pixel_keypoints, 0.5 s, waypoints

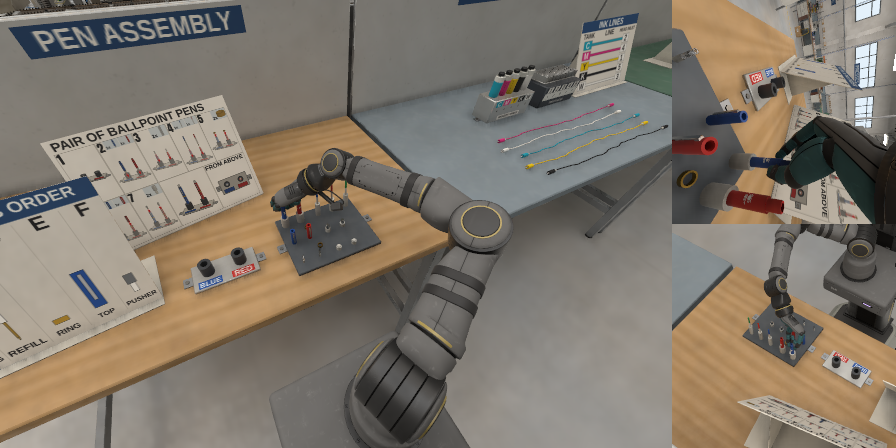R -141 -42 755, -30 26 92, -90 25 -36, 4, tips 13 26 104, 13 50 105, 5 36 61. Base. Camera 614, 0 -67 -74

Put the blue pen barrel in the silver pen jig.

R451434462448461466442462469t500502500i500498500m500500498 B500500500
